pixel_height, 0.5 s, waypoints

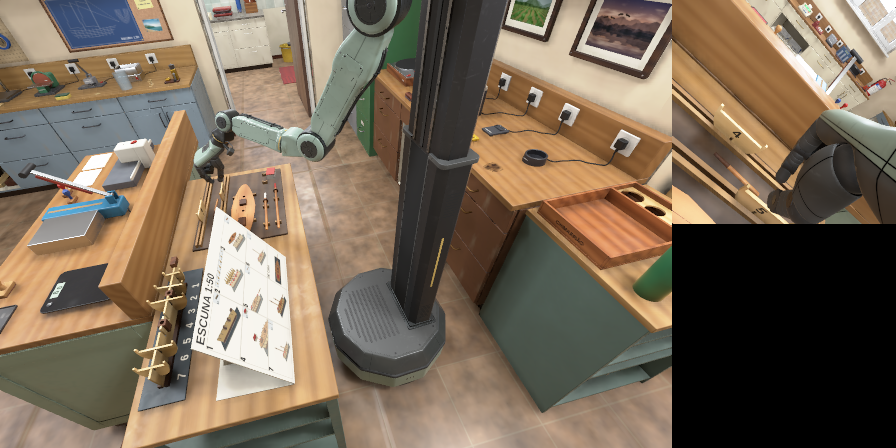R -527 661 1005, -4 99 16, -98 0 -21, 3, tips 20 40 149, 22 71 150, 8 53 89, -13 48 79. Base. Camera 796, -5 68 73, 100 7 0

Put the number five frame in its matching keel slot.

R216182109501502500501t500500500i500500500m500500499r500500500 B500500500
